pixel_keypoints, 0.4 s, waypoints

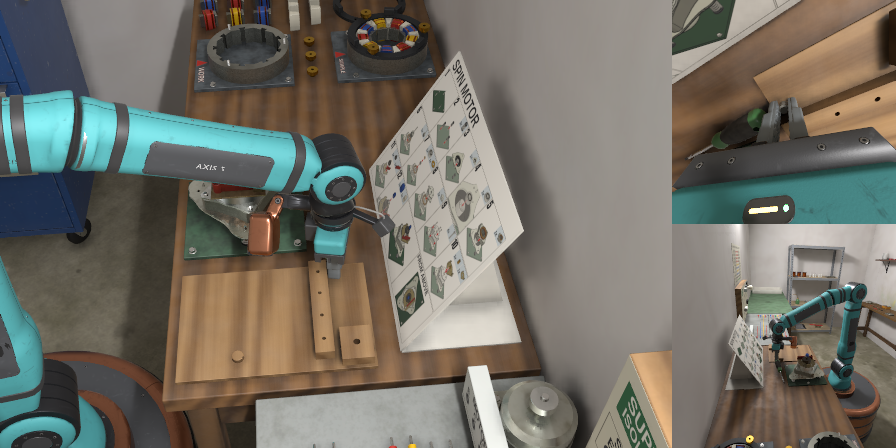R -1 73 1282, 2 69 73, -14 72 -68, 13. Camera 1801, -1 -69 -73

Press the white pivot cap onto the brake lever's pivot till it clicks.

R497477489499545486497558493
